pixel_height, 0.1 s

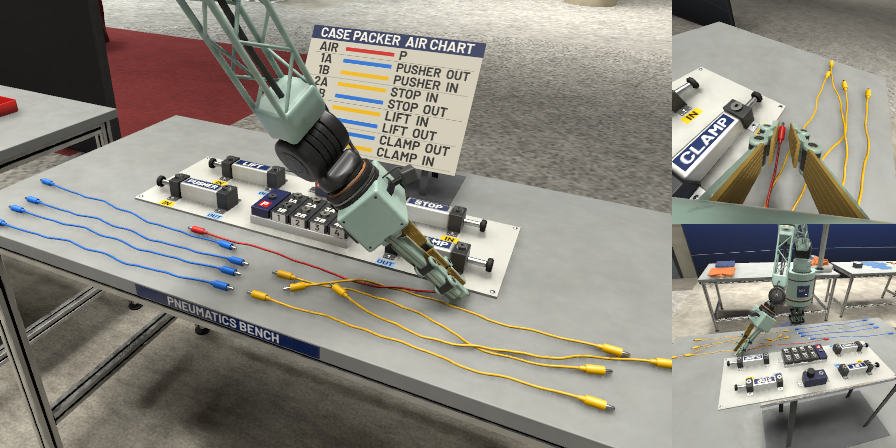R 212 538 755, 71 71 -4, -6 0 -100, 21. Camera 567, 1 49 87, 100 -3 0

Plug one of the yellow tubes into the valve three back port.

R450283028
